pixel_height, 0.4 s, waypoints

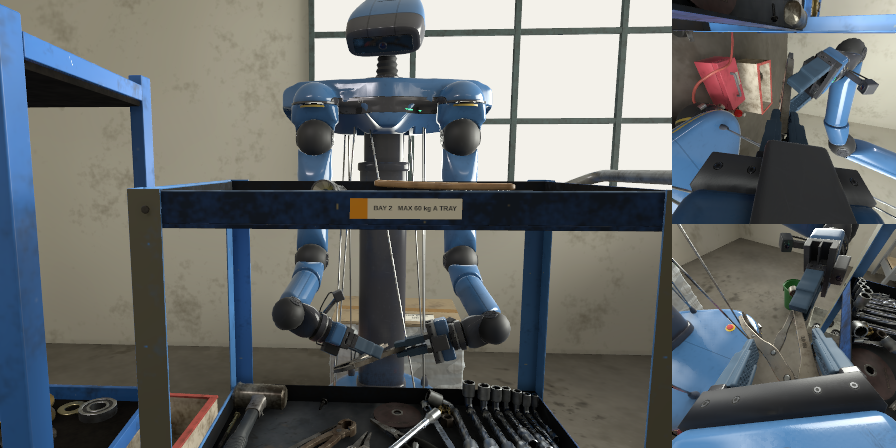R 81 439 1086, 86 47 20, 35 -26 -90, 75. L 156 433 1081, -95 28 13, -26 -95 19, 13. Camera 516, 0 12 99, 100 0 0

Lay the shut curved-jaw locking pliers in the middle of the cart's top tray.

R371349080500500500499 L399347084500500502487
